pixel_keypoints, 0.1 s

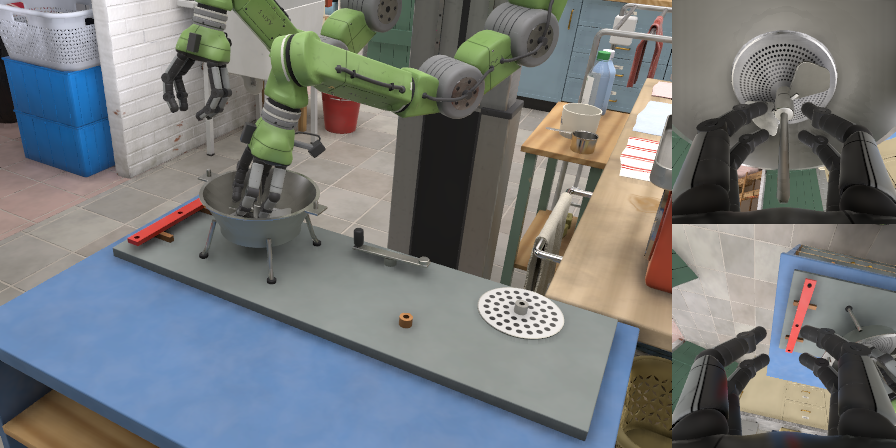R -266 -214 1157, -26 93 28, 93 31 -19, 37, tips 18 -27 147, 18 26 147, -18 26 147, -18 -26 147. L -144 -34 1048, -35 86 37, 27 47 -84, 37, tips 19 26 147, 18 -26 147, -18 -26 146, -18 26 146. Base. Camera 595, 4 -87 -48

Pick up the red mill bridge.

R362230493338322497368334494t500500500i500500500m500500500r500500500 L436360493416470491411445496t500500500i500499500r500500500 B500500500
